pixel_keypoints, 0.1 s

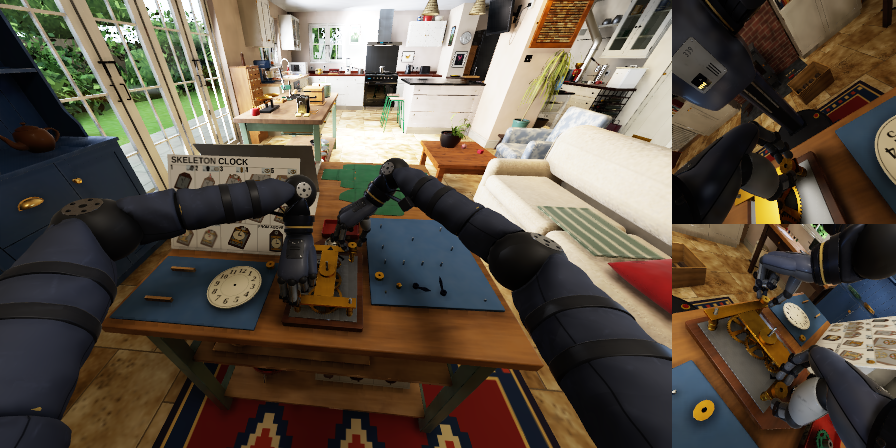R 46 57 630, 0 80 60, -97 16 -21, 26, tips 15 26 124, 24 67 125, 6 68 125, -10 40 66, -22 39 59. L -94 152 501, 0 80 60, 2 -60 80, 16, tips 16 -31 124, 24 -62 125, 6 -63 125, -10 -43 56, -22 -42 51. Base. Camera 509, 0 -80 -60

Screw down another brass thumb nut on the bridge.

R517475500521526498508530502t500503500i500498500m500495500r500500500l500500500 L452541494460587500457611489t500501500i501499500m500499500r500501500l501501501
